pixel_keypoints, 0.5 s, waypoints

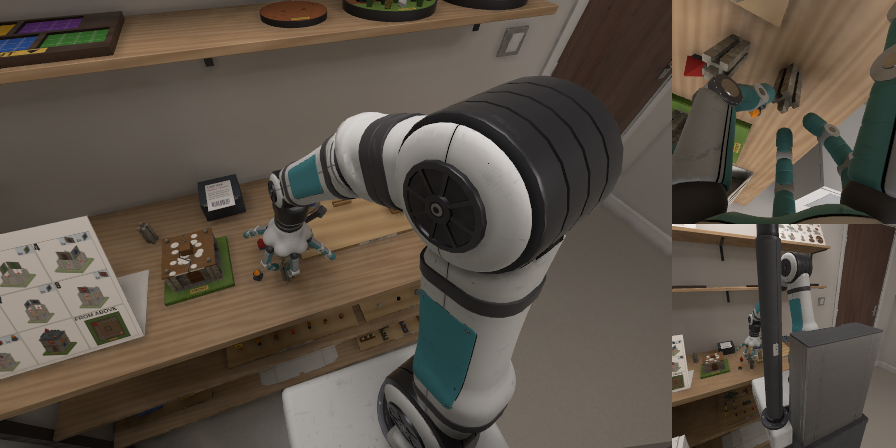R -125 87 751, -18 61 77, -18 75 -64, 39, tips 0 -28 147, 111 -36 131, 17 23 147, -16 22 146, -109 -35 132. Base. Head -18 49. Camera 717, 0 -65 -76

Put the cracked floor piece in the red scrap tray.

R358477478374512482373545476t500499500i503499497m501500500r499501500l497499497 B500500500 E501500
